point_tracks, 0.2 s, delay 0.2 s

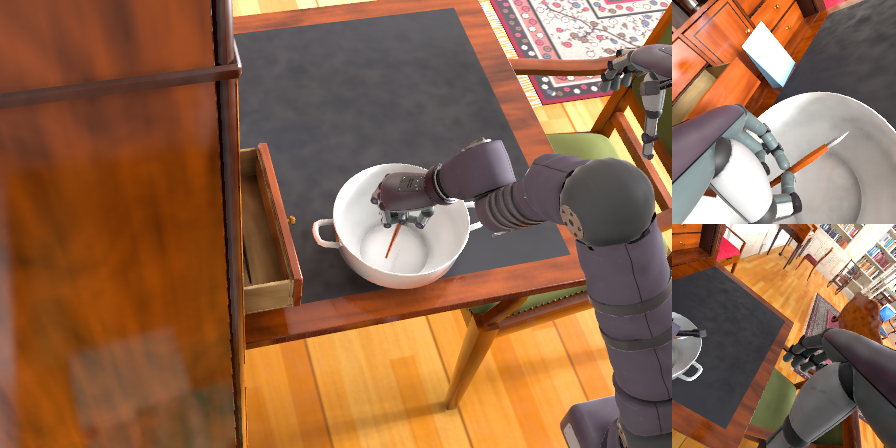R 426 -155 1292, -7 58 81, -24 -80 55, 114, tips 15 -24 137, 21 109 141, 4 109 141, -13 110 136, -28 111 118. L 109 -4 1532, -7 57 82, 93 33 -15, 0, tips 17 -31 121, 18 -50 123, 7 -38 65, -9 -36 58, -23 -36 52. Camera 1336, 7 -57 -82
0: (657.6, 56.0, 1.194)
1: (647.8, 151.1, 1.255)
2: (608.5, 83.2, 1.329)
3: (0.015, -0.024, 0.137)
4: (0.021, 0.109, 0.141)
5: (0.004, 0.109, 0.141)
6: (-0.013, 0.110, 0.136)
7: (-0.028, 0.111, 0.118)
10: (408.1, 178.1, 1.434)
11: (403.9, 222.6, 1.531)
12: (393.0, 218.8, 1.533)
13: (0.017, -0.031, 0.121)
14: (0.018, -0.050, 0.123)
15: (0.007, -0.038, 0.065)
16: (-0.009, -0.036, 0.058)
17: (-0.023, -0.036, 0.052)

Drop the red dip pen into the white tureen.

0: (657.8, 56.0, 1.194)
1: (647.8, 151.1, 1.255)
2: (608.6, 83.2, 1.329)
10: (404.4, 196.2, 1.472)
11: (400.6, 238.4, 1.568)
12: (389.9, 234.7, 1.571)
13: (0.017, -0.035, 0.120)
14: (0.018, -0.046, 0.120)
